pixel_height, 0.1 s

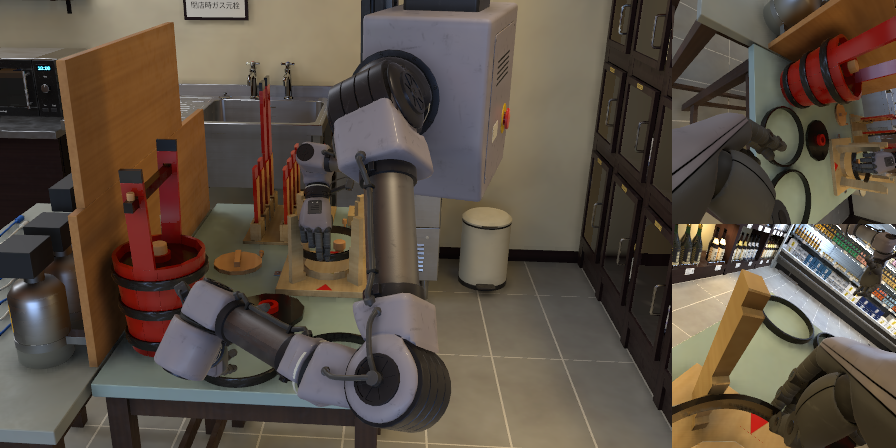R -27 709 1600, 4 100 -2, -3 -2 -100, 0, tips 15 39 123, 21 54 126, 5 53 125, -12 43 56, -28 40 51. L -153 582 1036, 60 8 80, 62 -67 -40, 96, tips 15 12 123, 26 -105 124, 5 -106 125, -16 -106 122, -40 -102 103. Base. Camera 795, 0 37 93, 100 0 0

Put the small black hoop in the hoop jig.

R324264059500500500501t506535481i498476488m500484489r500500500l500499501 L241322214t500500500i500500500m500500500 B500500500
